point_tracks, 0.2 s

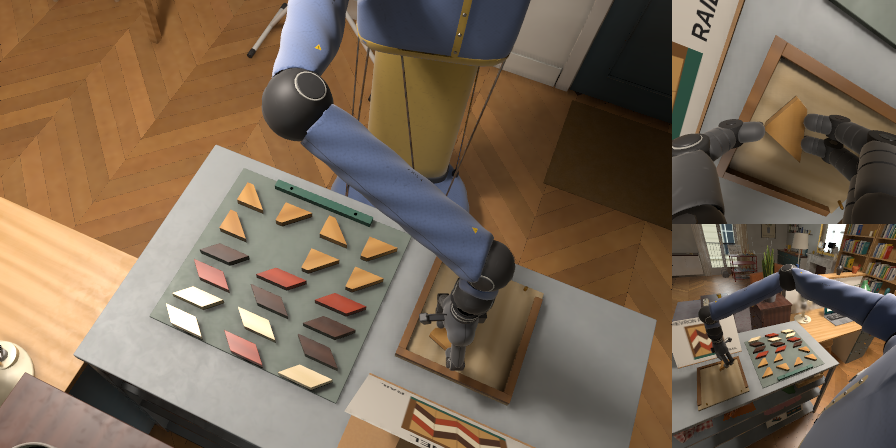R 249 255 1399, -2 48 88, 0 -88 48, 44, tips 0 -34 159, 15 32 160, -15 32 161. Camera 1411, 2 -48 -88
0: (458.1, 319.3, 1.294)
1: (448.9, 352.3, 1.384)
2: (446.3, 324.3, 1.414)
3: (0.000, -0.034, 0.159)
4: (0.015, 0.032, 0.160)
5: (-0.015, 0.032, 0.161)

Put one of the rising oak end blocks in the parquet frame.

0: (485.0, 334.0, 1.279)
1: (475.5, 363.3, 1.372)
2: (469.7, 341.6, 1.396)
3: (0.000, -0.029, 0.157)
4: (0.015, 0.027, 0.158)
5: (-0.015, 0.027, 0.159)
